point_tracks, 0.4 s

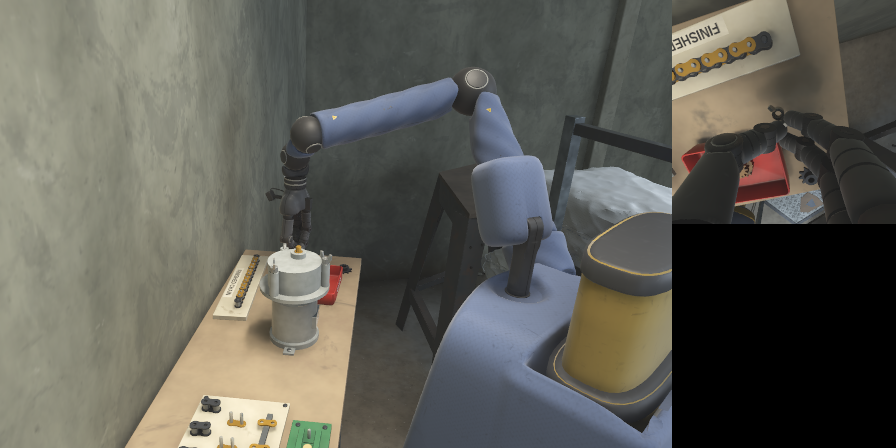R -116 65 1484, -4 92 38, 41 -33 85, 0, tips 0 -7 176, 15 9 178, -15 4 177. Base. Camera 695, 4 -92 -38
0: (294.0, 206.0, 1.438)
1: (291.8, 247.5, 1.475)
2: (295.2, 244.9, 1.492)
3: (0.000, -0.007, 0.176)
4: (0.015, 0.009, 0.178)
5: (-0.015, 0.004, 0.177)
base: (0.000, 0.000, 0.000)

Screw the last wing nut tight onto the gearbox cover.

0: (293.8, 186.6, 1.347)
1: (291.6, 231.4, 1.384)
2: (295.2, 228.8, 1.401)
3: (0.000, 0.000, 0.172)
4: (0.015, 0.001, 0.175)
5: (-0.015, 0.000, 0.175)
